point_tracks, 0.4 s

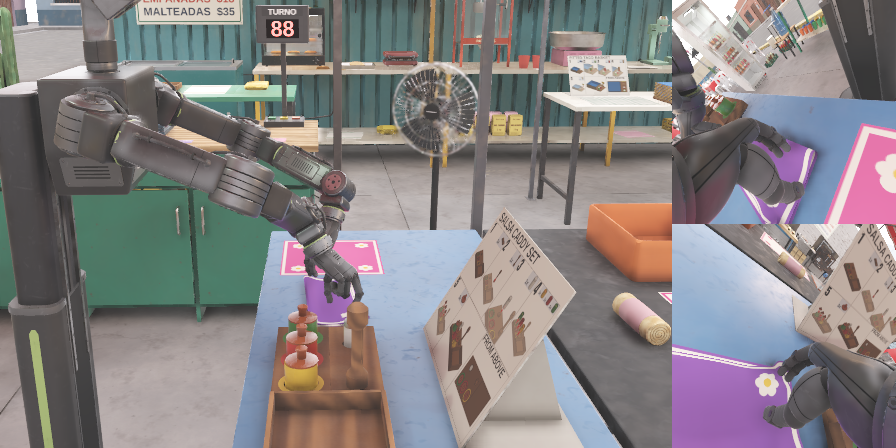R 12 165 1563, -3 95 32, 91 16 -39, 40, tips 13 13 105, 20 66 105, 5 66 105, -8 34 55, -18 33 50. L -43 106 1746, 1 94 33, 42 -31 85, 40, tips 12 -13 104, 20 -65 105, 5 -66 105, -8 -33 55, -18 -32 50. Base. Camera 670, 0 -95 -31
0: (342.5, 247.4, 1.525)
1: (327.8, 297.0, 1.575)
2: (353.4, 302.7, 1.552)
3: (0.013, 0.013, 0.105)
4: (0.020, 0.066, 0.105)
5: (0.005, 0.066, 0.105)
6: (-0.008, 0.034, 0.055)
7: (-0.018, 0.033, 0.050)
10: (315.8, 219.8, 1.706)
11: (322.4, 262.7, 1.772)
12: (311.2, 271.7, 1.721)
13: (0.012, -0.013, 0.104)
14: (0.020, -0.065, 0.105)
15: (0.005, -0.066, 0.105)
16: (-0.008, -0.033, 0.055)
17: (-0.018, -0.032, 0.050)
base: (0.000, 0.000, 0.000)

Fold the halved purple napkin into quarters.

0: (343.2, 257.2, 1.536)
1: (328.6, 306.1, 1.586)
2: (354.0, 312.0, 1.562)
5: (0.005, 0.065, 0.105)
7: (-0.017, 0.033, 0.049)
10: (316.7, 228.7, 1.717)
11: (323.2, 271.1, 1.783)
12: (312.1, 280.2, 1.732)
13: (0.012, -0.014, 0.104)
15: (0.005, -0.065, 0.105)
16: (-0.008, -0.034, 0.055)
17: (-0.018, -0.033, 0.049)
